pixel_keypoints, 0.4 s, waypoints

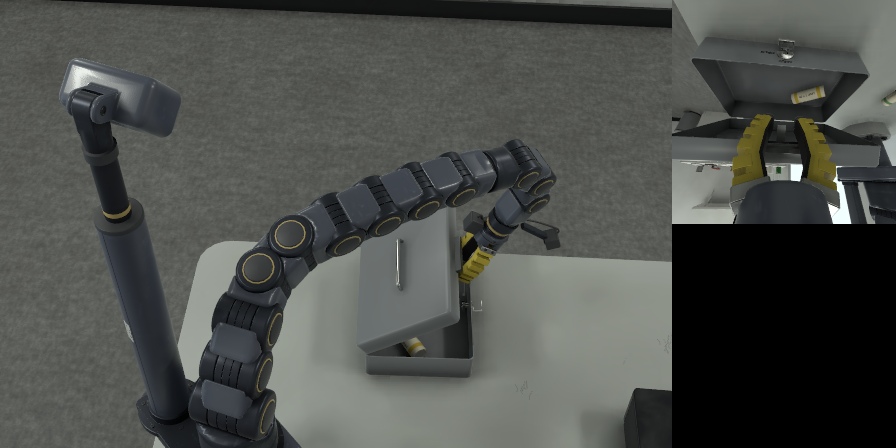R 201 60 1491, -44 61 66, -6 72 -69, 25. Camera 1277, -3 -68 -73

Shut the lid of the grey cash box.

R684528529640578526641607529
